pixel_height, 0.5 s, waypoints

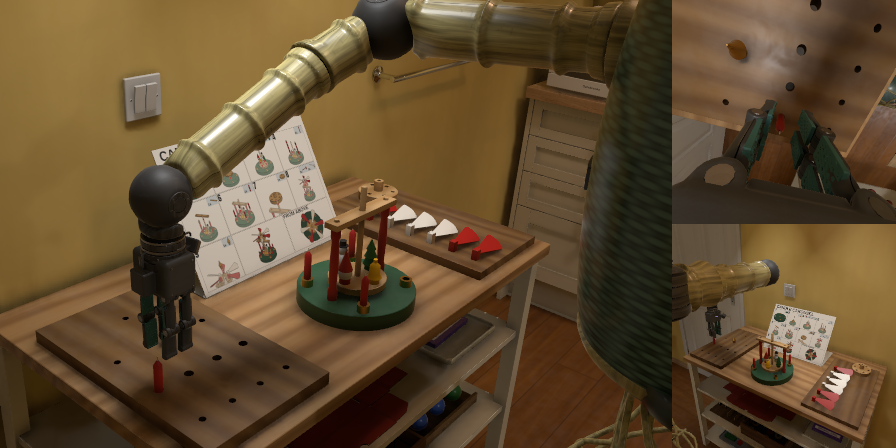R -217 641 968, 1 100 0, 77 0 -64, 32. Base. Camera 752, 2 41 91, 100 -6 0

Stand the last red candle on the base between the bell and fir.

R167365059499500502500 B500500500
